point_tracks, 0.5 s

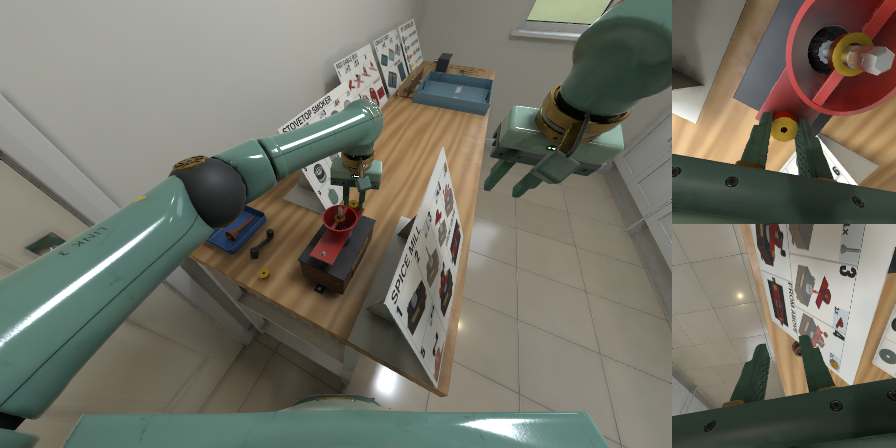R 276 -63 366, 10 43 90, -93 -29 24, 32. L 45 -53 581, 0 65 76, -99 -12 10, 25. Base. Head 0 49. Camera 1407, 0 -65 -76
0: (564.2, 123.9, 0.258)
1: (522.3, 188.4, 0.359)
2: (486.7, 180.5, 0.372)
10: (355.8, 163.3, 0.490)
11: (343.9, 201.7, 0.583)
12: (361.2, 203.6, 0.579)
base: (0.000, 0.000, 0.000)
head: (-0.005, 0.862)

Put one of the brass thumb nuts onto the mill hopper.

0: (563.4, 123.9, 0.258)
1: (521.8, 188.4, 0.360)
2: (486.2, 180.5, 0.373)
10: (355.5, 164.0, 0.491)
11: (346.5, 196.3, 0.599)
12: (358.2, 210.7, 0.565)
head: (-0.003, 0.860)
